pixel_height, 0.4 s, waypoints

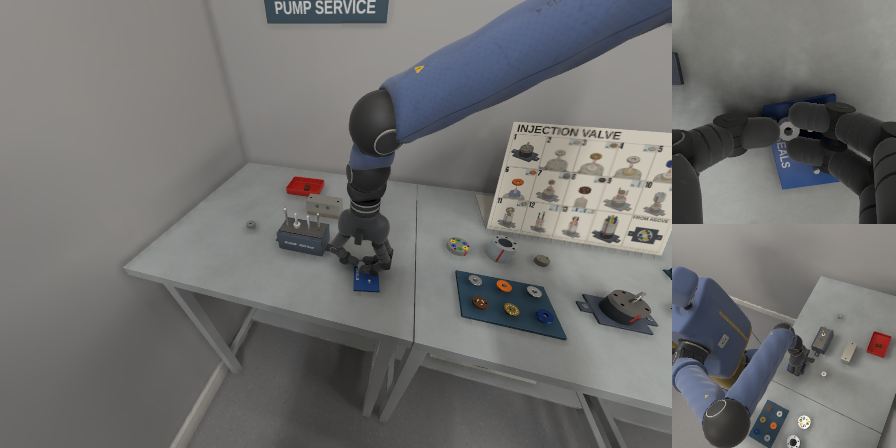R 58 471 393, 0 100 0, 95 0 -31, 5, tips 0 -15 158, 15 13 159, -15 13 159. Base. Head 3 40. Camera 479, 0 65 76, 100 0 0

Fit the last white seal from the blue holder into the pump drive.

R359259027500500500496t500502499i500500500m500498500 B500500501 E501500
